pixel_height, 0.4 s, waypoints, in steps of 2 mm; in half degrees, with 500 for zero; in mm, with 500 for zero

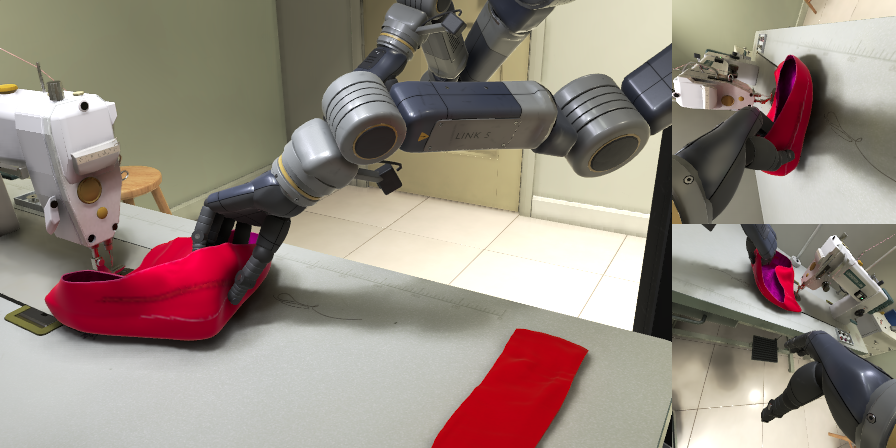R 42 273 952, 0 100 0, -86 0 -52, 96, tips 15 -12 123, 21 106 124, 4 106 125, -13 107 122, -28 104 102. L -130 332 616, -38 85 -36, 70 1 -71, 0, tips 15 -38 126, 21 -52 126, 4 -49 126, -12 -47 122, -28 -51 110. Camera 1151, -2 39 92, 100 5 0

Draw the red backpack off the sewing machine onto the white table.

R371141439500500500500 L269283420t504462482i497521490m501510495r500500500l500502500
